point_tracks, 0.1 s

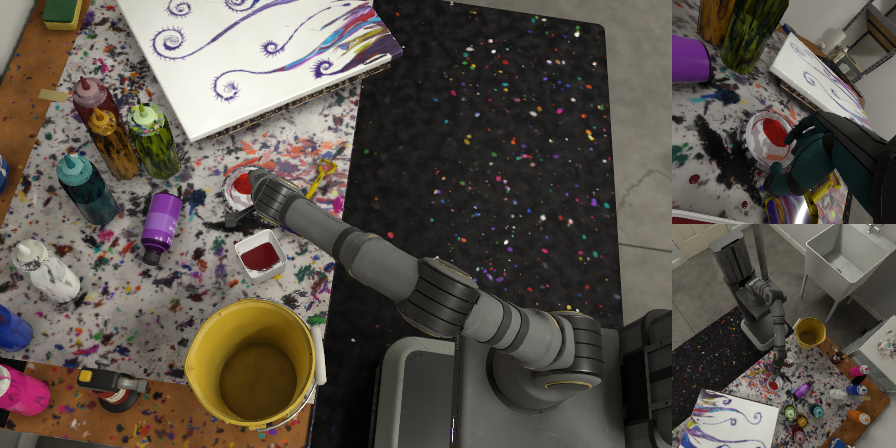R -151 -44 1185, -14 45 88, -21 -88 42, 18, tips 14 18 91, 14 61 92, 5 36 62. Camera 1116, 6 -41 -91
0: (258.5, 167.3, 1.079)
1: (258.4, 208.8, 1.177)
2: (255.3, 191.7, 1.193)
3: (0.014, 0.018, 0.091)
4: (0.014, 0.061, 0.092)
5: (0.005, 0.036, 0.062)

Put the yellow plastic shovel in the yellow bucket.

0: (270.3, 150.7, 1.059)
1: (272.6, 194.1, 1.157)
2: (265.7, 177.6, 1.172)
